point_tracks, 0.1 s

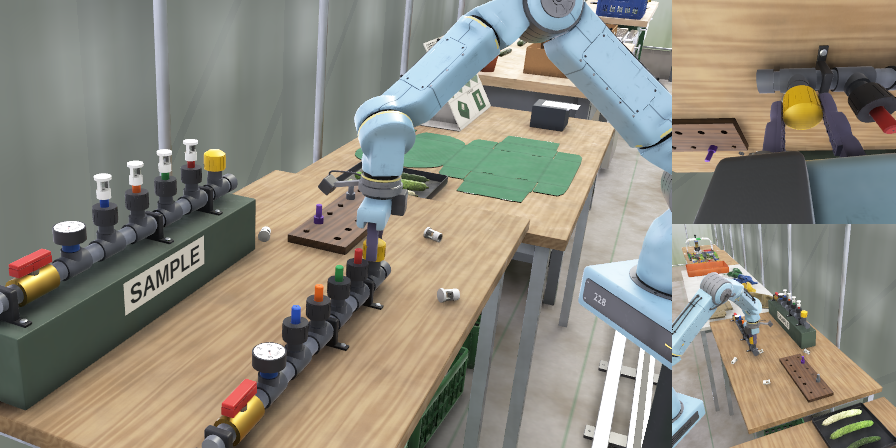R 66 32 1228, -5 93 37, -23 35 -91, 35. Base. Camera 571, 5 -93 -37
0: (380.4, 172.7, 1.184)
1: (378.1, 236.5, 1.253)
2: (372.2, 249.1, 1.203)
base: (0.000, 0.000, 0.000)

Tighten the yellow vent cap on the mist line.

0: (383.6, 173.5, 1.184)
1: (384.6, 238.9, 1.248)
2: (371.6, 248.1, 1.209)
